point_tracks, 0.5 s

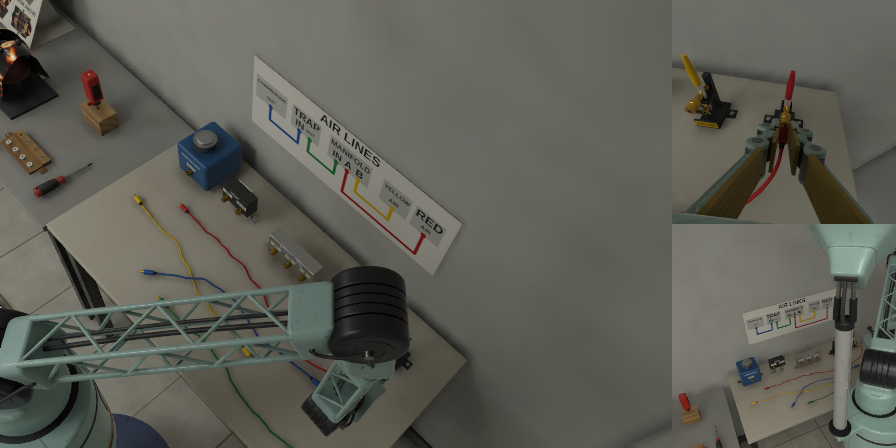R 125 368 1632, 42 -7 90, 72 63 -29, 13. Base. Camera 2455, 14 -54 -83
0: (365.4, 377.2, 1.523)
1: (378.0, 359.2, 1.636)
2: (387.5, 368.0, 1.627)
base: (0.000, 0.000, 0.000)

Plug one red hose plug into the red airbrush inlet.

0: (369.4, 373.4, 1.531)
1: (384.0, 357.0, 1.642)
2: (389.8, 362.4, 1.636)
